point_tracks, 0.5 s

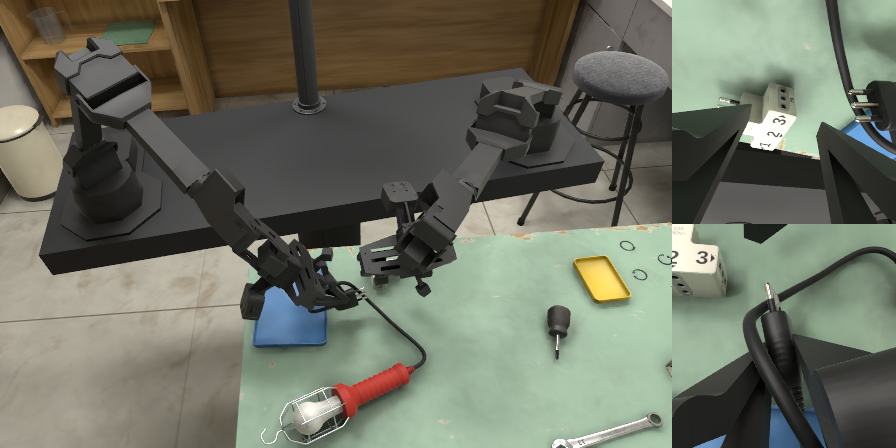R 8 124 861, 69 52 50, 27 45 -85, 13. L 92 85 862, -19 37 91, -96 12 -25, 41. Camera 760, -4 -69 -72
0: (287.0, 261.9, 0.801)
1: (336.9, 290.8, 0.875)
2: (342.3, 302.1, 0.847)
10: (412.6, 250.1, 0.753)
11: (372.1, 275.7, 0.855)
12: (405.9, 270.5, 0.870)

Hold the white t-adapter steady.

0: (285.7, 260.9, 0.803)
1: (336.3, 291.7, 0.872)
2: (339.9, 299.6, 0.853)
10: (409.8, 244.6, 0.753)
11: (372.4, 271.6, 0.856)
12: (407.5, 269.7, 0.866)
